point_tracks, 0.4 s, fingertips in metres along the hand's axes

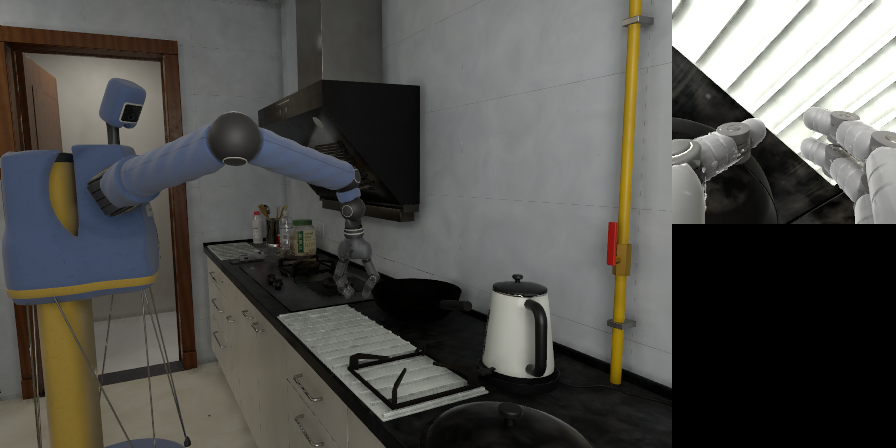R 67 211 1453, 6 98 21, -92 -3 40, 32, tips 0 -28 177, 15 26 178, -15 26 178. Base. Camera 496, -2 -99 -12
0: (354.1, 253.3, 1.428)
1: (363.8, 290.6, 1.443)
2: (348.5, 289.2, 1.463)
3 thumb: (0.000, -0.028, 0.177)
4 index: (0.015, 0.026, 0.178)
5 middle: (-0.015, 0.026, 0.178)
base: (0.000, 0.000, 0.000)

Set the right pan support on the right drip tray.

0: (354.2, 253.4, 1.428)
1: (363.9, 290.7, 1.443)
2: (348.6, 289.3, 1.464)
base: (-0.002, -0.074, 0.009)
